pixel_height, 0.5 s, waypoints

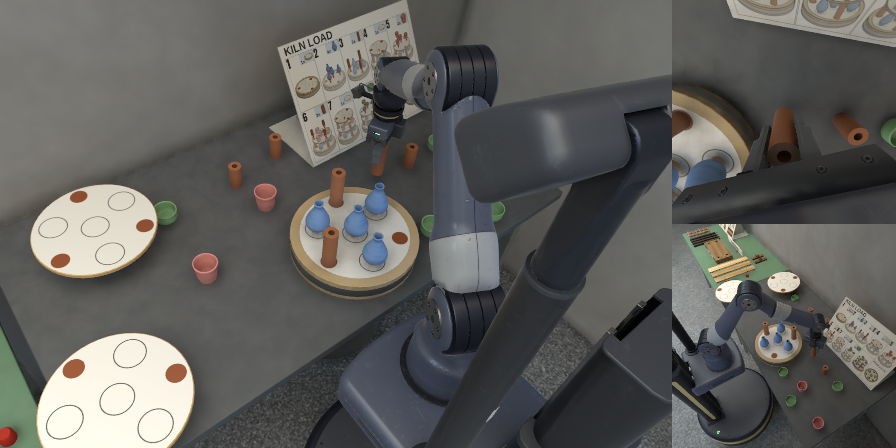R 167 885 990, 0 100 0, 41 0 91, 30. Base. Camera 974, 5 75 65, 100 -7 0

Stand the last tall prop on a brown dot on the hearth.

R397149200500500500494 B500500500
